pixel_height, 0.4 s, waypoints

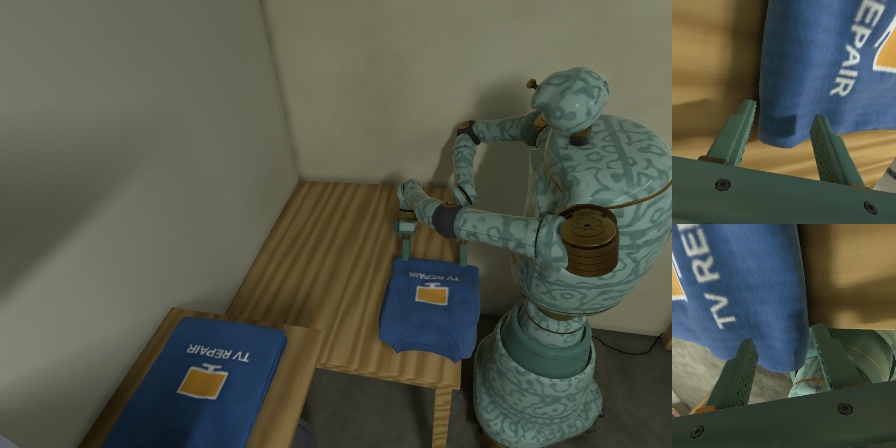R 289 997 943, -5 89 -46, 24 46 86, 50. L 114 996 987, -13 89 -45, -22 -46 -86, 50. Base. Camera 1042, -8 64 76, 99 12 0

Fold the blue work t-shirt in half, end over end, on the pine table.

R463245064529500493500 L407241063528500492500 B500500500
